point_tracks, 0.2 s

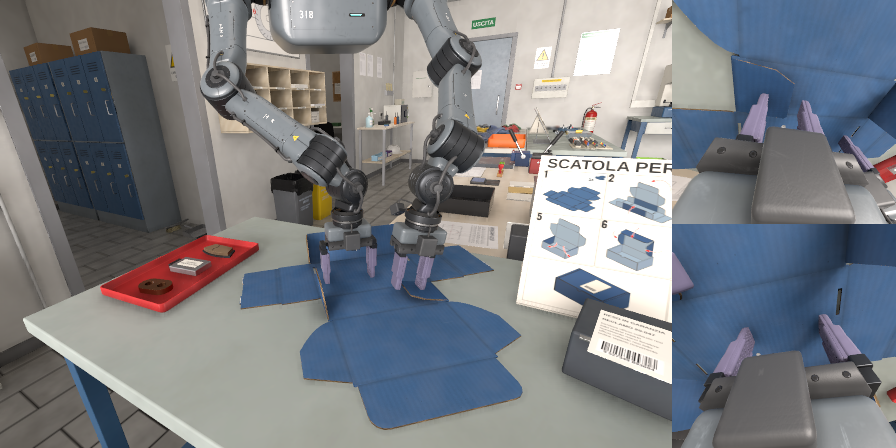R 30 113 735, 4 94 35, -98 11 -18, 94. L 151 120 668, -12 94 31, -97 -5 -24, 44. Base. Camera 377, -4 -94 -35
0: (346.6, 223.3, 0.693)
1: (371.7, 269.0, 0.745)
2: (323.6, 275.7, 0.725)
10: (419.5, 226.5, 0.631)
11: (393.4, 280.5, 0.660)
12: (421.6, 280.7, 0.675)
base: (0.000, 0.000, 0.000)

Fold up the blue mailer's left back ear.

0: (346.1, 226.4, 0.698)
1: (371.1, 271.6, 0.750)
2: (323.2, 278.4, 0.729)
10: (424.0, 212.6, 0.623)
11: (397.4, 267.9, 0.652)
12: (425.9, 268.4, 0.667)
